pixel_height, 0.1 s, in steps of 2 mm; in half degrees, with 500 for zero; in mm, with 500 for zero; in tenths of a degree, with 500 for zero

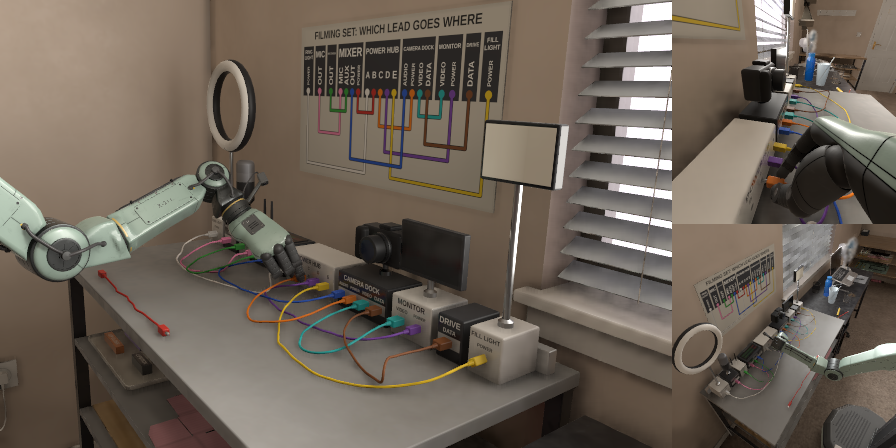R -76 373 1193, 46 85 27, 50 0 -87, 0, tips 20 42 148, 22 70 150, 8 54 77, -14 51 68. Base. Camera 1217, 1 22 98, 100 -3 0

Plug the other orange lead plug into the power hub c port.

R296272422500500500499t501506498i501494498m500500500r500500499 B500500500
